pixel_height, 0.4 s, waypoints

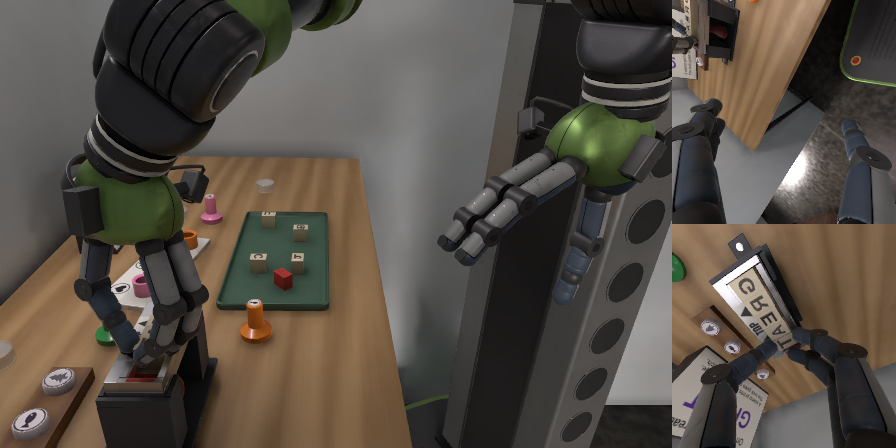R -151 265 317, 3 98 -18, 92 -10 -37, 13, tips 0 -16 145, 12 17 147, -12 11 145. L 160 213 355, -47 86 -20, 79 51 34, 126, tips 0 75 145, 12 -74 147, -12 -74 147. Base. Camera 370, 1 44 90, 100 -2 0

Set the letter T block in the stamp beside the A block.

R142339104500500500498t500500500i500500500m500501500 B500500500
